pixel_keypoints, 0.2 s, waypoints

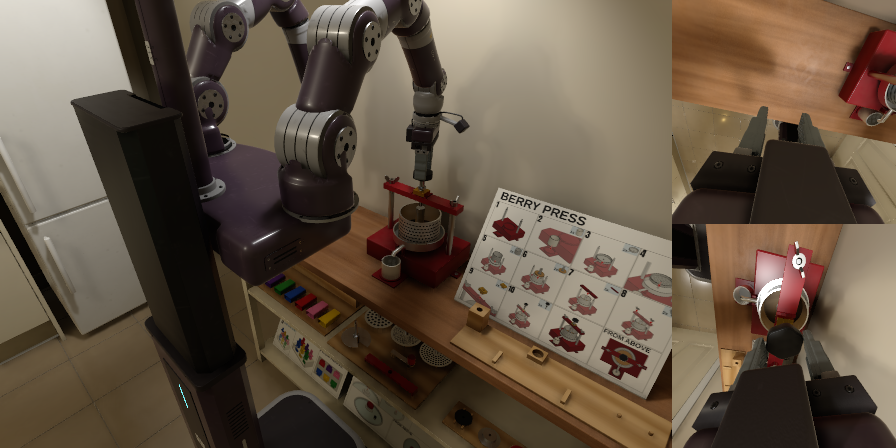R 226 -140 1073, 5 84 54, 39 -51 77, 53. L -43 -174 1239, 5 84 54, 74 33 -59, 45. Base. Camera 1539, -4 -85 -53

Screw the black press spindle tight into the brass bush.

R589354502574422523597418480 L482354500 B501500500
